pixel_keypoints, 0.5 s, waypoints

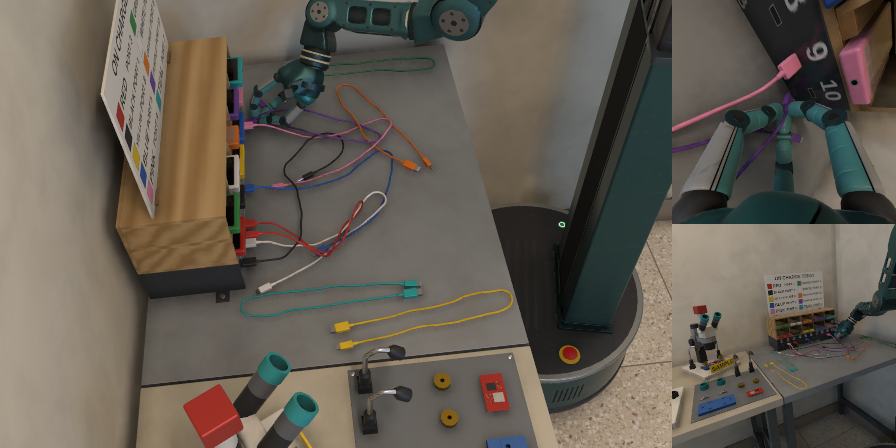R -149 -223 1515, -70 50 52, -43 -87 25, 3, tips 0 -10 153, 13 7 153, -4 2 151. Base. Camera 1058, -6 -62 -78

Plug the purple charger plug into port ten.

R465285502428343503424332501t500503499i497498499m503498498 B500500500
